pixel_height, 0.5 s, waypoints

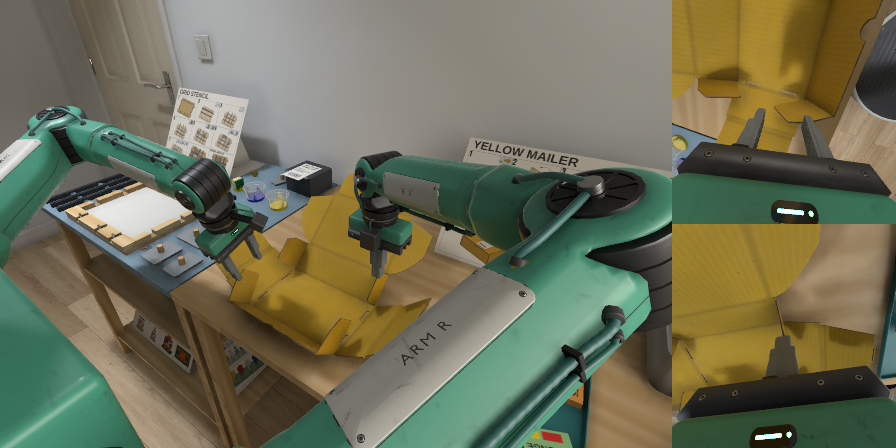R 74 460 560, 1 100 1, 81 0 -58, 0. L -195 460 587, 16 96 21, -56 26 -79, 51. Base. Camera 562, -1 53 85, 100 2 0

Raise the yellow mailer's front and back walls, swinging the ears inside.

R360299072500501500501 L265257083494499505499 B500500500
